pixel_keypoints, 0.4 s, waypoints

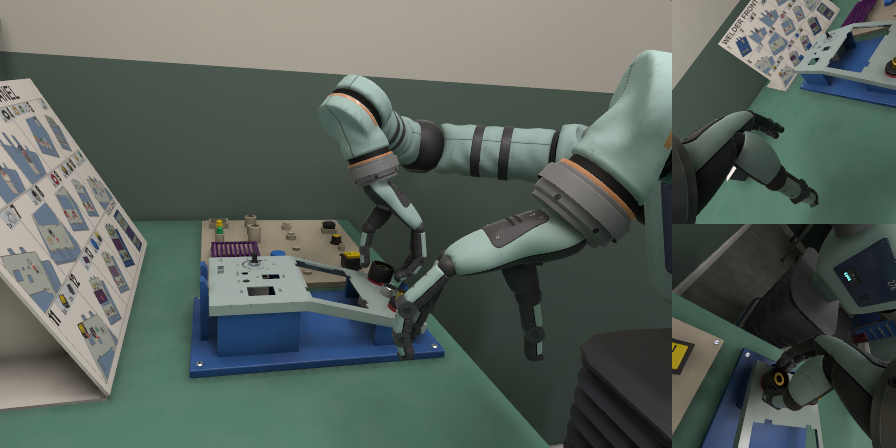R 63 56 655, -31 93 22, 94 33 -9, 35, tips 13 16 104, 20 63 105, 6 63 105. L 101 91 376, -7 95 30, 100 7 1, 81, tips 13 10 103, 17 -88 105, 3 -88 105. Base. Camera 294, 7 -95 -29

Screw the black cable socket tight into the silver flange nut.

R576432500535555499557566502t501519496i499491498m499491498 L657448503696683502566670500t500501500i500500500m500500500 B500500500
